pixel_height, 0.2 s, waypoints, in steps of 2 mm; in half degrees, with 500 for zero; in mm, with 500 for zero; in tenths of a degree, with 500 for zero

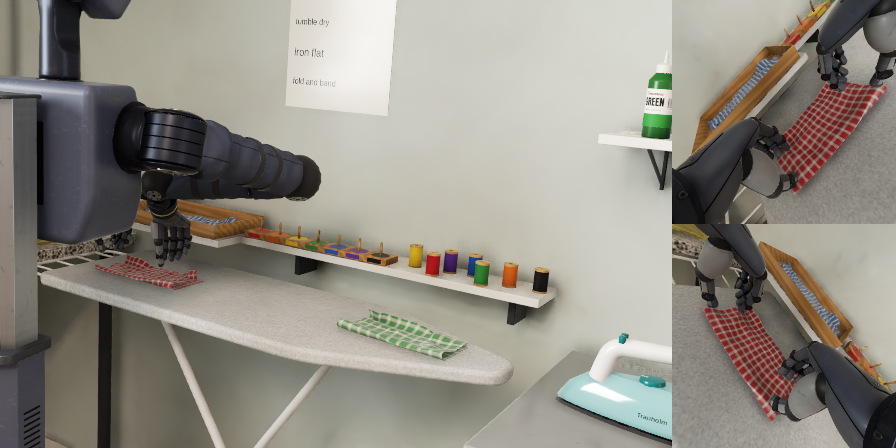R -369 456 1800, 0 100 5, 8 -5 100, 32, tips 15 24 125, 21 70 126, 4 70 126, -13 70 122, -28 72 110. L -514 456 1889, 3 100 3, -74 4 -67, 32, tips 15 -23 124, 21 -70 125, 4 -70 125, -13 -71 122, -27 -73 109. Base. Camera 1403, 1 19 98, 100 -7 0

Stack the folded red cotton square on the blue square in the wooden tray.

R163257473500500500501t500501500i500500500m500500500r500499500l500500500 L111245473500500500501t500500500i500500500m500500500r500500500l500500500 B500500500
